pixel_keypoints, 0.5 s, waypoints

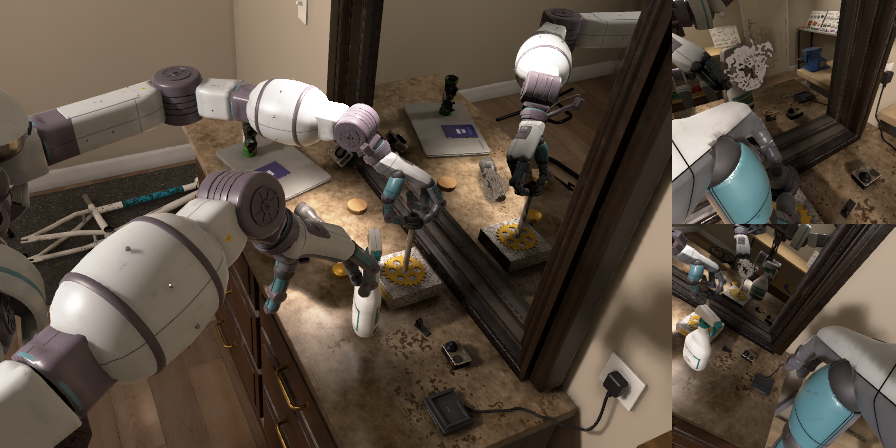R -28 104 985, -5 75 66, 92 -21 32, 119, tips 21 -14 152, 30 130 154, 6 130 155. L 174 0 1461, 5 97 23, -99 8 -14, 25, tips 24 -27 133, 25 -89 135, 9 -56 79. Base. Camera 2052, 5 -75 -66

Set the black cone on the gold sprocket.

R484512500 L569471542565547542577545541t500492498i501508497m500500500 B500500500
